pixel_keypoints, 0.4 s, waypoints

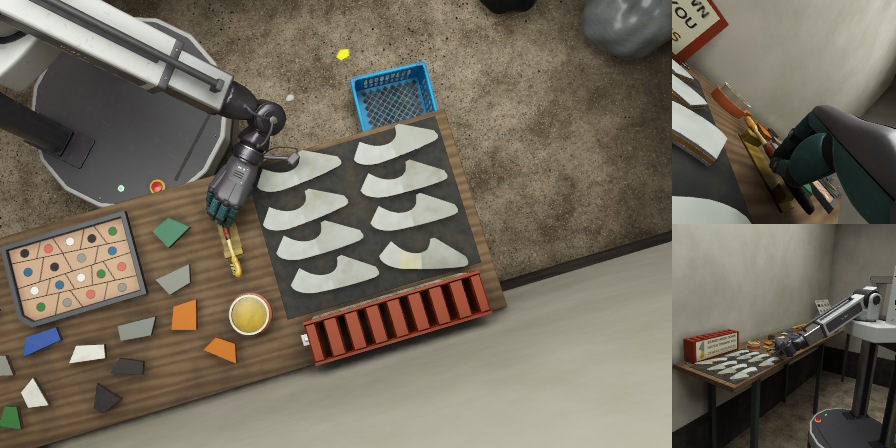R -228 -9 1317, -37 65 66, -23 62 -75, 0, tips 18 39 123, 20 52 120, 4 54 124, -13 57 118, -28 50 106. Base. Camera 2144, 0 -9 -100

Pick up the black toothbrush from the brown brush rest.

R407433500394487502388499498t499495500i500506501m500506500r500506500l500506501
